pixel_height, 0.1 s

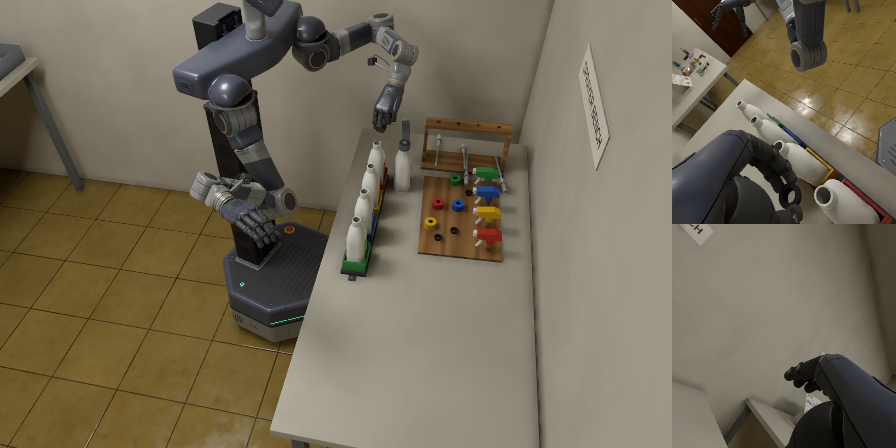R -200 1022 971, 54 65 -54, 46 -76 -46, 96, tips 15 -12 123, 21 106 124, 4 106 125, -13 107 122, -28 104 102. L 127 1069 1523, 1 100 1, 50 -1 87, 19, tips 15 -30 124, 24 -64 126, 6 -63 124, -11 -43 56, -22 -42 51. Base. Camera 1331, -2 71 71, 100 3 0

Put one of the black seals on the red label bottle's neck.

R266239309t500500500r500500500 L377130237500500501486t502487496i499508498m500505498r500500500l501500500 B500500500
